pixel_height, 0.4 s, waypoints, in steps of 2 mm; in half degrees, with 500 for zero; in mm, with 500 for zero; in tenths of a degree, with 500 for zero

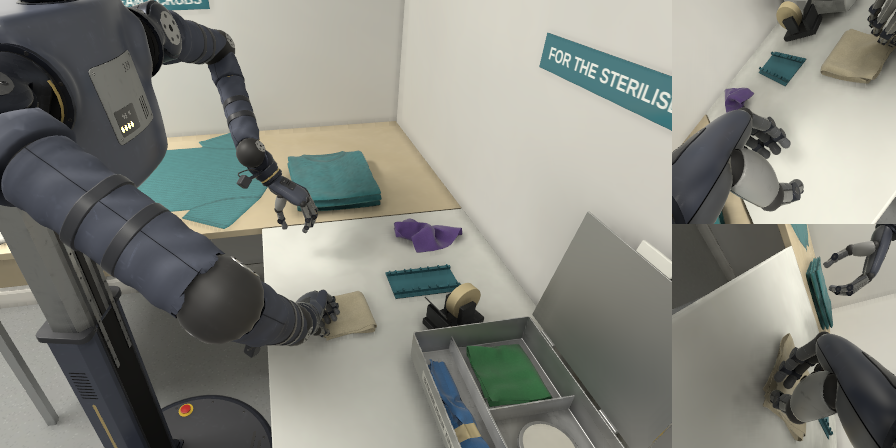R -35 740 693, 45 86 24, -26 -14 96, 9, tips 15 35 124, 20 59 125, 4 59 125, -13 55 122, -28 57 109. L -116 659 973, 1 100 0, -98 1 22, 41, tips 16 -19 124, 21 -75 125, 3 -75 125, -13 -76 121, -27 -78 109. Base. Camera 1611, -1 56 83, 100 1 0

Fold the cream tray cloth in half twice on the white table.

R322320443500508504504t500498501i501501501m500502501r500506500l500506500 L294225476500500500501t500501500i500500500m500500500l500500500 B500500500
